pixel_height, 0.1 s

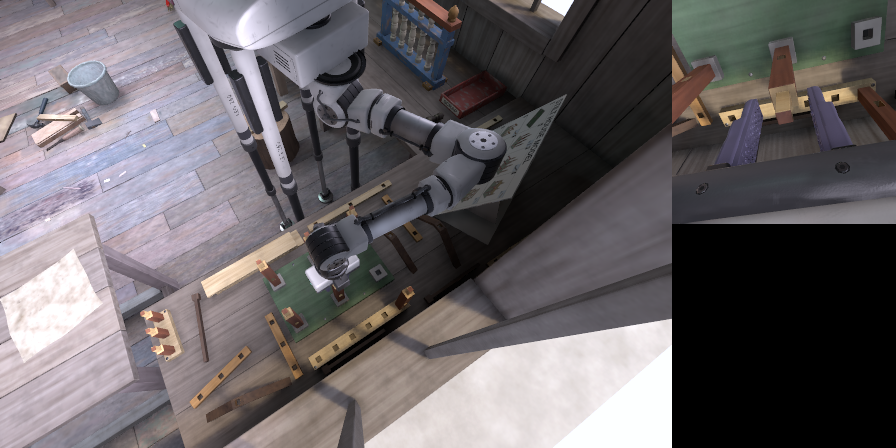R -45 740 201, 1 100 0, 85 -1 53, 42. Base. Camera 956, -6 90 43, 100 6 0

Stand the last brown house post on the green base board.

R342277249500500500503
